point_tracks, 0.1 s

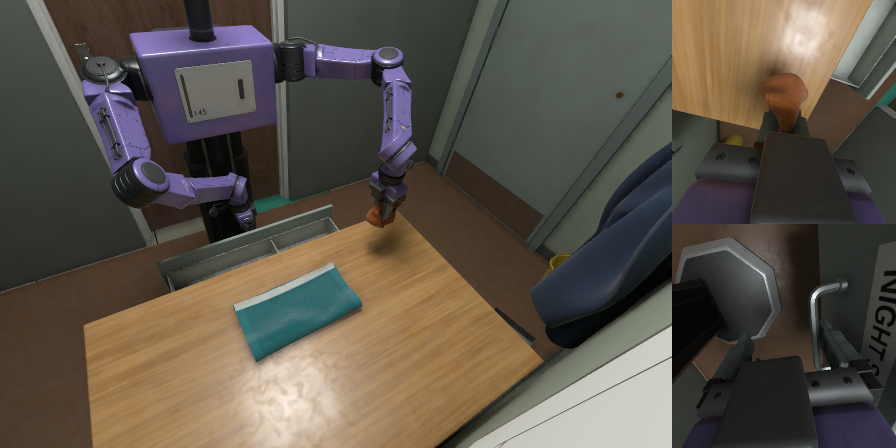R -316 36 1196, 5 75 66, 50 56 -67, 94. L 132 -32 954, -8 70 71, -60 -61 52, 18. Base. Camera 1597, 8 -70 -71
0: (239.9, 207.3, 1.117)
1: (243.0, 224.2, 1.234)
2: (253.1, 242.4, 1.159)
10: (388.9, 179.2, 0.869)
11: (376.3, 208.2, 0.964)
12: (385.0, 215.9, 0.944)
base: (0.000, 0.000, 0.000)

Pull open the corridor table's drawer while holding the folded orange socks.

0: (233.6, 197.6, 1.146)
1: (237.5, 212.6, 1.268)
2: (247.3, 231.1, 1.197)
10: (388.8, 178.6, 0.869)
11: (377.2, 208.6, 0.962)
12: (383.9, 214.5, 0.947)
